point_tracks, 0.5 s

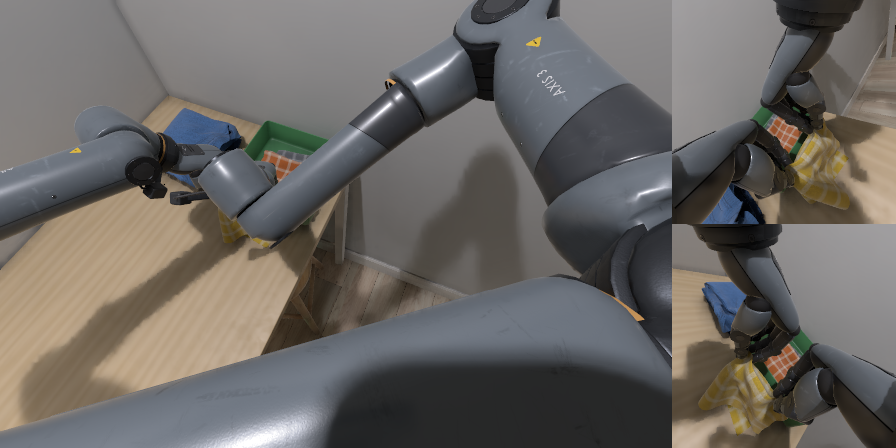R -158 -42 622, -4 52 85, -1 -85 52, 0, tips 16 38 124, 24 51 125, 6 51 124, -13 48 121. L -238 -64 635, -4 55 84, -74 54 -39, 0, tips 17 -40 124, 24 -57 124, 6 -54 126, -13 -49 121. Base. Camera 668, 0 -46 -89
0: (244.4, 161.1, 0.520)
1: (256.2, 206.3, 0.617)
2: (257.4, 198.3, 0.628)
3: (0.016, 0.038, 0.124)
4: (0.024, 0.051, 0.125)
5: (0.006, 0.051, 0.124)
6: (-0.013, 0.048, 0.121)
10: (200.8, 148.5, 0.535)
11: (215.6, 194.4, 0.631)
12: (224.2, 189.5, 0.639)
13: (0.017, -0.040, 0.124)
14: (0.024, -0.057, 0.124)
15: (0.006, -0.054, 0.126)
16: (-0.013, -0.049, 0.121)
base: (0.000, 0.000, 0.000)

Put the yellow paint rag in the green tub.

0: (256.7, 151.6, 0.545)
1: (267.4, 195.1, 0.644)
2: (268.3, 187.4, 0.654)
3: (0.021, 0.068, 0.111)
4: (0.022, 0.033, 0.117)
5: (0.006, 0.044, 0.120)
10: (214.4, 139.9, 0.560)
11: (227.5, 183.8, 0.659)
12: (235.5, 179.1, 0.666)
13: (0.021, -0.068, 0.111)
14: (0.024, -0.044, 0.119)
15: (0.006, -0.043, 0.121)
